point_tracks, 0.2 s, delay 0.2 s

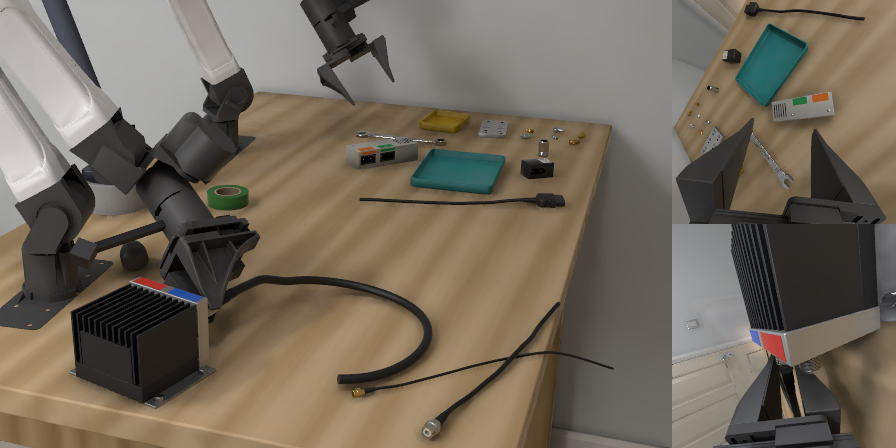R -135 88 1041, 55 70 -46, -42 71 57, 19. L 59 -231 1682, 50 86 -2, -86 50 0, 75. Camera 510, 1 -93 -36
0: (153.6, 227.0, 1.097)
1: (212.9, 294.5, 1.030)
2: (200.0, 319.1, 1.052)
10: (333.9, 25.9, 1.684)
11: (345.5, 100.8, 1.682)
12: (393.8, 72.6, 1.682)

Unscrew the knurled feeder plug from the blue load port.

0: (190.0, 194.8, 1.050)
1: (217.6, 305.4, 1.031)
2: (194.5, 309.0, 1.052)
10: (334.0, 25.9, 1.684)
11: (345.4, 100.8, 1.682)
12: (393.8, 72.6, 1.682)
